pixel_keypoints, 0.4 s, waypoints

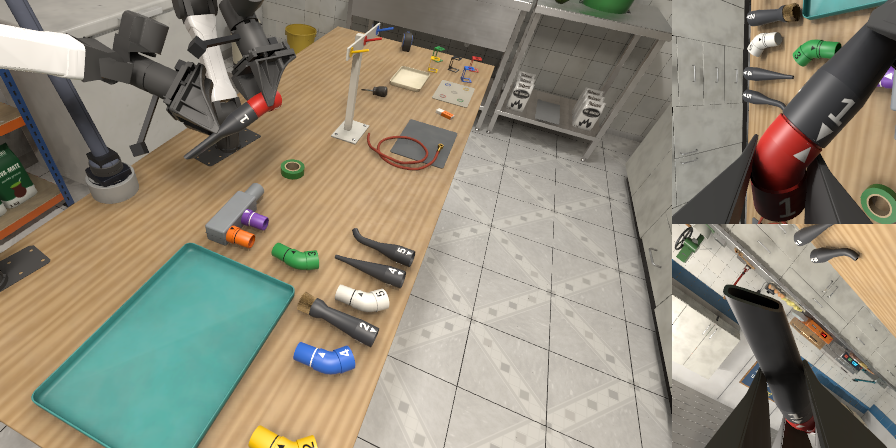R -222 -169 714, 91 41 2, -8 11 99, 29. L -138 -224 731, 42 89 18, -65 16 74, 39. Camera 628, 10 -71 -70

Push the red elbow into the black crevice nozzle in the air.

R319320501376355510382366496 L396228500415333511437308488
